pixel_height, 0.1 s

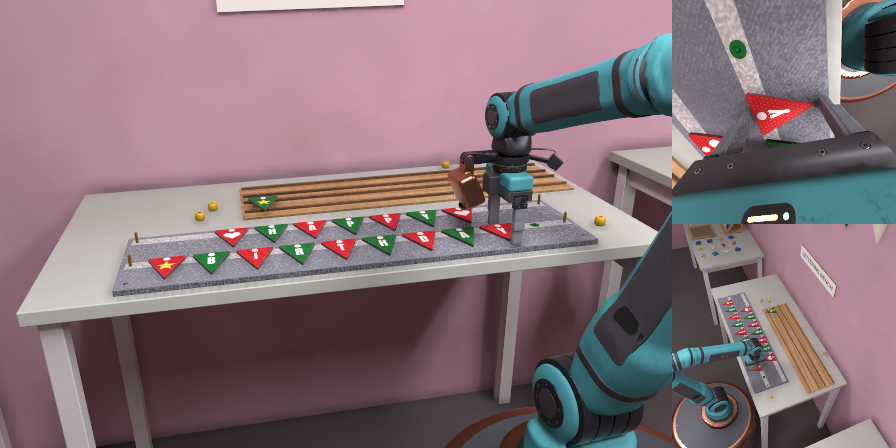R 317 472 1115, 0 100 -1, 18 -1 -98, 93. Camera 499, -1 38 93, 100 3 0

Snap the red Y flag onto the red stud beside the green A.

R503226029
